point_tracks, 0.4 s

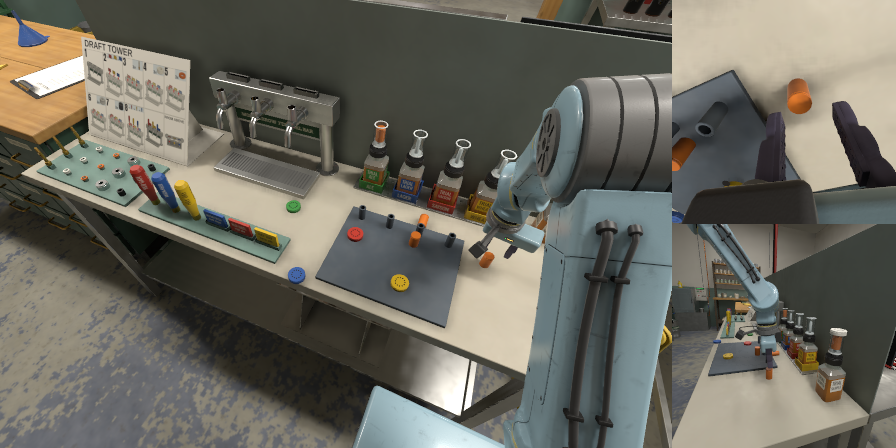R 345 46 722, 5 58 81, 83 43 -36, 38. Base. Camera 1472, 0 -64 -77
0: (508.6, 210.7, 0.624)
1: (475.2, 237.5, 0.732)
2: (500.9, 249.1, 0.712)
base: (0.000, 0.000, 0.000)

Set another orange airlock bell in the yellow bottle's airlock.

0: (506.8, 214.0, 0.629)
1: (474.0, 240.2, 0.737)
2: (499.4, 251.7, 0.717)
